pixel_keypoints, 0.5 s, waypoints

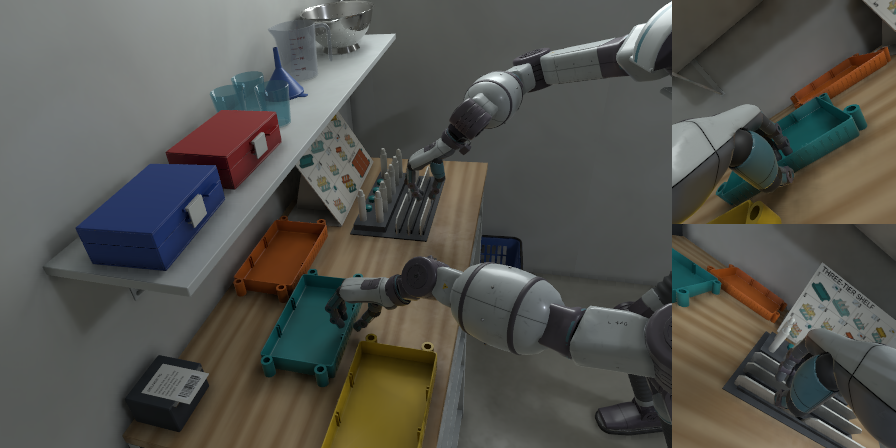R 259 -89 1479, 11 82 56, -95 -8 31, 14, tips 21 41 153, 33 75 155, 9 75 154. L 34 224 1183, -21 75 62, 93 35 -10, 17, tips 21 -40 153, 34 -77 155, 9 -77 154. Base. Camera 883, -12 -82 -55

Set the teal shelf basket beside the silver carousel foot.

R587397500595453499581452501t500500500i501500500m500500500 L527595506518650507510646505t500492500i500511500m500510500 B500500500
